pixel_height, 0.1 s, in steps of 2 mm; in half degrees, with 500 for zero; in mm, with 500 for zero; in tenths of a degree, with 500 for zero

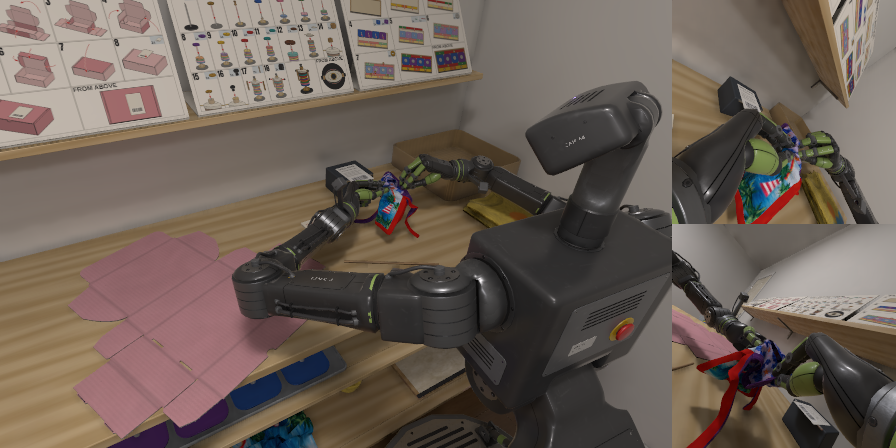R 209 577 1036, -80 59 -10, -58 -81 -8, 0, tips 14 40 125, 24 48 125, 6 51 126, -10 43 56, -22 42 51. L 142 562 986, 93 3 36, 36 1 -93, 0, tips 15 -41 124, 24 -51 125, 6 -50 124, -10 -43 56, -22 -42 51. Base. Camera 1466, 1 57 82, 100 -2 0

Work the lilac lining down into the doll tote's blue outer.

R408182448500498494500t507545472i492479489m497477485r500500500l500500500 L383188450500500500501t506460475i494522488m499518488r499500500l501501501
